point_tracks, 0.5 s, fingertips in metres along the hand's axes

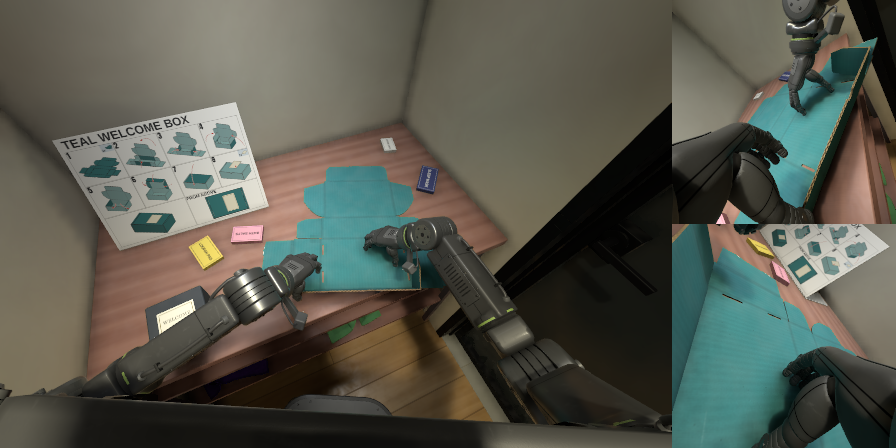R 121 84 764, 1 58 81, -81 -48 35, 74, tips 13 -4 105, 18 84 105, 3 81 105, -11 84 102, -23 81 89. L -64 131 634, 5 51 86, -48 77 -42, 60, tips 13 -3 104, 18 -76 105, 3 -76 105, -10 -77 102, -23 -77 91. Base. Head 3 54. Camera 1505, 0 -58 -81
0: (386.0, 228.9, 0.666)
1: (395.4, 263.3, 0.747)
2: (365.2, 245.3, 0.780)
3 thumb: (0.013, -0.004, 0.105)
4 index: (0.018, 0.084, 0.105)
5 middle: (0.003, 0.081, 0.105)
6 ring: (-0.011, 0.084, 0.102)
7 little: (-0.023, 0.081, 0.089)
10: (297.5, 260.8, 0.531)
11: (296.8, 297.6, 0.617)
12: (315.6, 267.0, 0.651)
13 thumb: (0.013, -0.003, 0.104)
14 index: (0.018, -0.076, 0.105)
15 middle: (0.003, -0.076, 0.105)
16 ring: (-0.010, -0.077, 0.102)
17 little: (-0.023, -0.077, 0.091)
base: (0.000, 0.000, 0.000)
head: (0.050, 0.950)

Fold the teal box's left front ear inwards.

0: (385.0, 230.2, 0.673)
1: (396.0, 265.2, 0.751)
2: (364.4, 246.9, 0.787)
4 index: (0.018, 0.083, 0.106)
5 middle: (0.003, 0.091, 0.106)
7 little: (-0.024, 0.084, 0.088)
10: (297.7, 265.9, 0.553)
11: (295.9, 301.0, 0.639)
12: (315.4, 272.0, 0.673)
16 ring: (-0.010, -0.076, 0.102)
